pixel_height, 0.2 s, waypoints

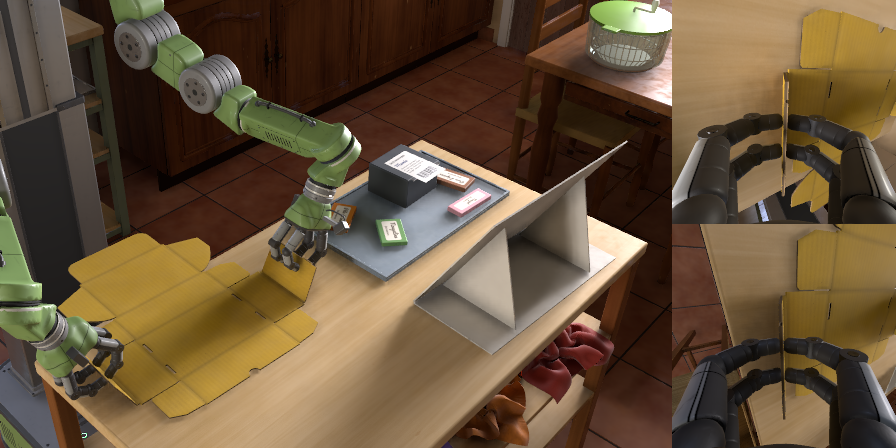R -361 1027 984, 32 89 32, 63 -45 63, 0, tips 18 -9 131, 18 7 131, -18 7 131, -18 -9 132. L -62 1027 1276, -33 89 -32, -64 -46 -62, 1, tips 18 9 131, 18 -8 132, -18 -8 131, -18 8 132. Base. Camera 1068, 1 59 81, 100 -3 0

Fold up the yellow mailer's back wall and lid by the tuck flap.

R113371041499499501499t500505496i500490494m500490494r500511494 L296264041502498499499t500498498i500506497m500505497r500494497 B500500500
